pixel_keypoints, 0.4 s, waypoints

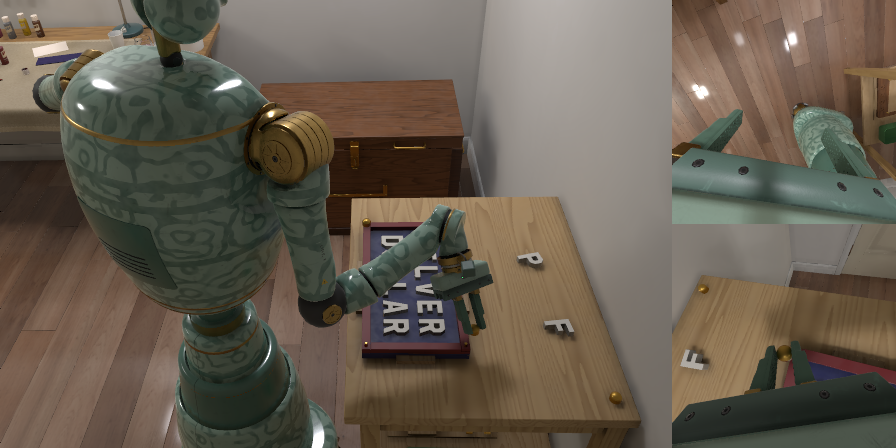R 277 204 1230, 28 95 9, -92 30 -27, 20. L -412 -177 1735, 5 76 65, 84 32 -43, 110. Base. Camera 1055, -5 -76 -65

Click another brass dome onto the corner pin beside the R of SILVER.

R611569512629651509620655514 L346352500 B499500500
